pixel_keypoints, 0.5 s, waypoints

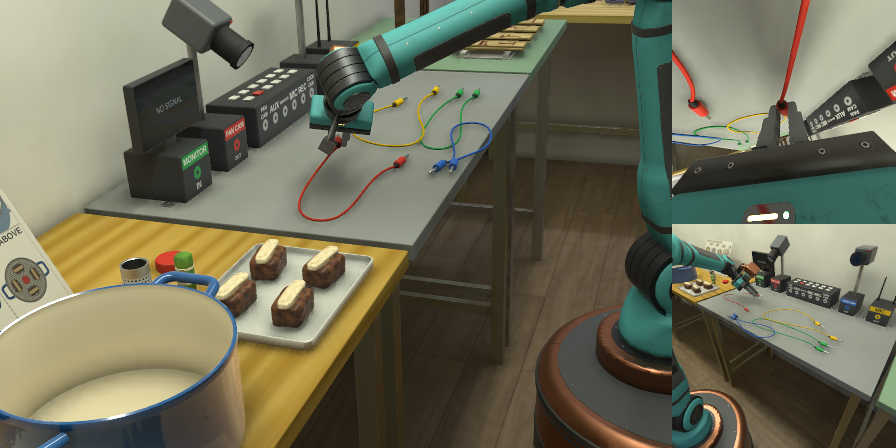R 4 -162 1627, -6 35 93, -99 -11 -2, 12. Camera 1439, -6 -91 -41

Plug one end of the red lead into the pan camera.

R499321528470373513461371506
